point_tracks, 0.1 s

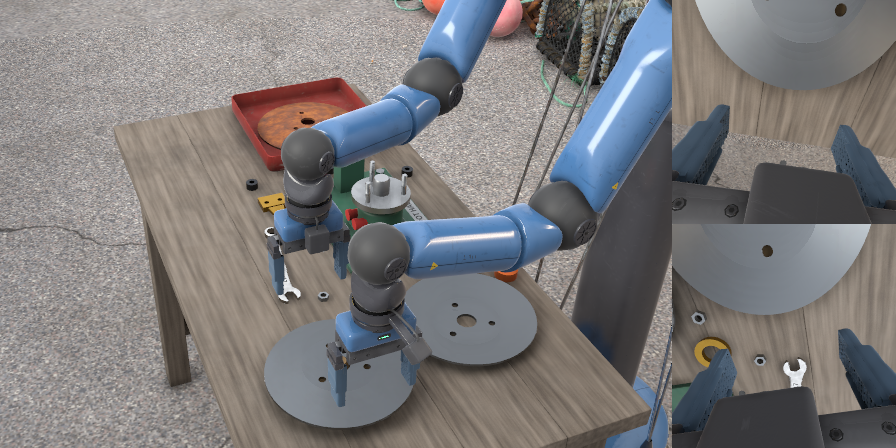R -42 82 1373, -1 81 58, -93 21 -31, 94. L 51 216 1190, 0 81 59, 93 -22 30, 94. Base. Camera 994, 1 -81 -58
0: (307.5, 212.5, 1.303)
1: (341.9, 266.7, 1.391)
2: (274.1, 283.6, 1.356)
10: (375.3, 316.1, 1.119)
11: (410.5, 370.5, 1.207)
12: (333.9, 393.6, 1.172)
base: (0.000, 0.000, 0.000)

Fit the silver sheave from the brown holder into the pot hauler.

0: (308.1, 217.5, 1.309)
1: (342.3, 271.2, 1.396)
2: (274.8, 288.1, 1.361)
10: (375.0, 321.1, 1.124)
11: (410.0, 374.9, 1.212)
12: (333.8, 398.0, 1.177)
